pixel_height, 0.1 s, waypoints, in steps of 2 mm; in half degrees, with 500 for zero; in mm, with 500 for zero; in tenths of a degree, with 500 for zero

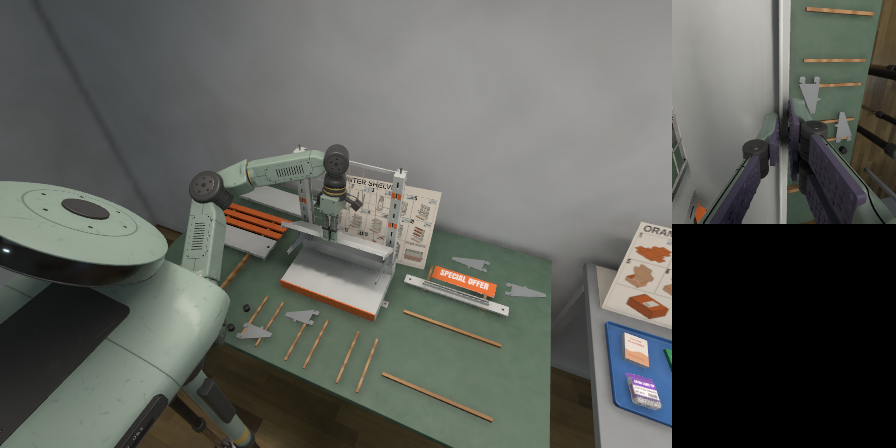R -34 769 725, -9 97 -23, -39 -25 -89, 7. Base. Camera 1796, -2 70 71, 100 2 0

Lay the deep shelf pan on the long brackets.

R330236513501500500493 B499500500
